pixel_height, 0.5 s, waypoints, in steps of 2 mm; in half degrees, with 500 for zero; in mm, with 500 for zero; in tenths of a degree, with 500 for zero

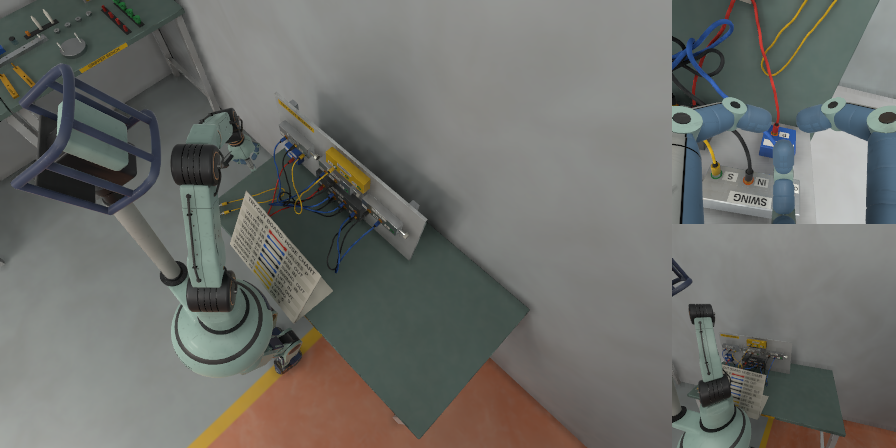R -343 1267 851, 12 99 4, -44 2 90, 23, tips 0 -20 133, 17 10 132, -17 10 132. Base. Camera 2278, -2 90 43, 100 2 0

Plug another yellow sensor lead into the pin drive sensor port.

R241180465487562527501t500500500i501500500m500500500
